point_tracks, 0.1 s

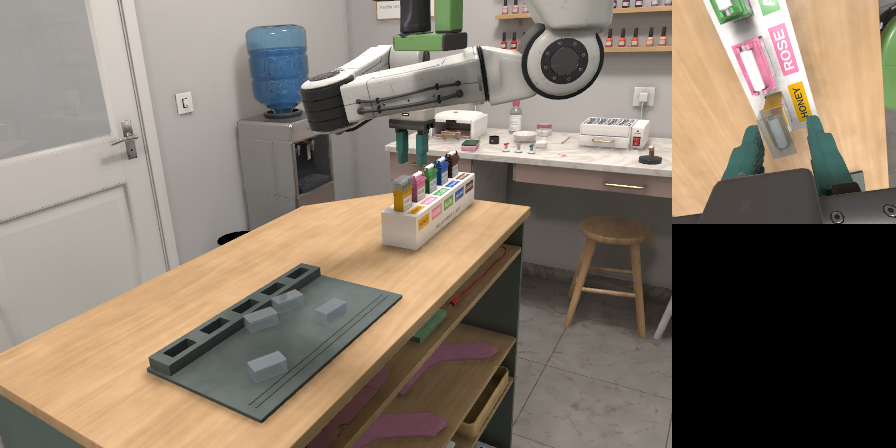R 178 -152 1313, 6 93 35, 76 19 -62, 40. Base. Camera 531, -6 -94 -35
0: (410.8, 105.9, 1.271)
1: (400.6, 156.4, 1.332)
2: (422.5, 159.4, 1.294)
base: (0.000, 0.000, 0.000)

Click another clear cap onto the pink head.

0: (401.2, 115.2, 1.231)
1: (391.3, 166.7, 1.293)
2: (413.3, 170.2, 1.254)
